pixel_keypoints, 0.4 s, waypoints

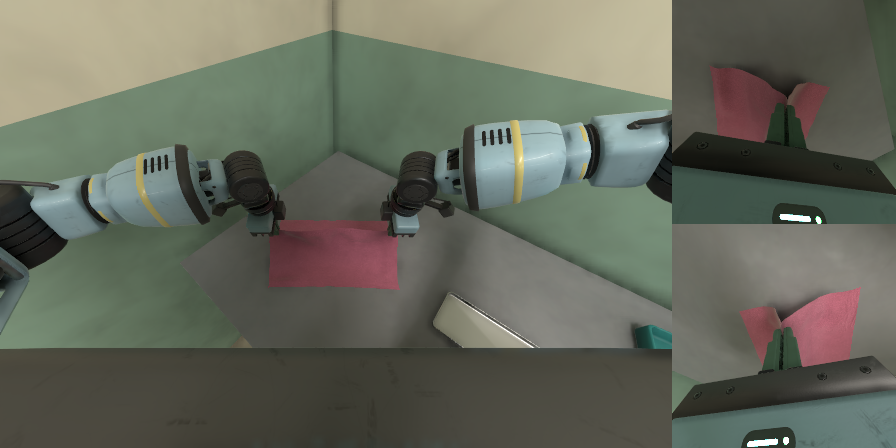R 147 17 587, 0 48 88, 0 88 -48, 2. L -161 15 588, 1 48 88, 1 -88 48, 2. Base. Head 0 52. Camera 572, 0 -62 -78

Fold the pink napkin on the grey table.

R571413446556449467557456477 L421411444437442469436459471 B500500500 E499500
